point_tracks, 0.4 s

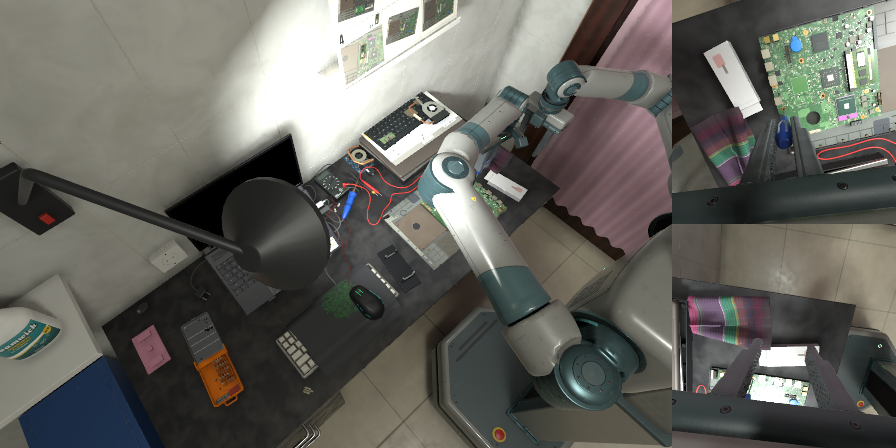R 595 -245 1211, 5 47 88, 64 66 -39, 60. L 461 -187 1224, 5 47 88, -84 49 -22, 19. Base. Camera 1131, -5 -47 -88
0: (542.1, 117.1, 1.105)
1: (515.5, 137.0, 1.226)
2: (536.9, 152.0, 1.195)
10: (493.0, 138.4, 1.119)
11: (476.5, 166.6, 1.220)
12: (486.0, 160.8, 1.228)
base: (0.000, 0.000, 0.000)

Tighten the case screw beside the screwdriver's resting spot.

0: (542.0, 117.1, 1.106)
1: (515.5, 137.1, 1.227)
2: (536.9, 152.1, 1.196)
10: (492.6, 139.0, 1.120)
11: (477.6, 163.7, 1.227)
12: (484.1, 164.9, 1.224)
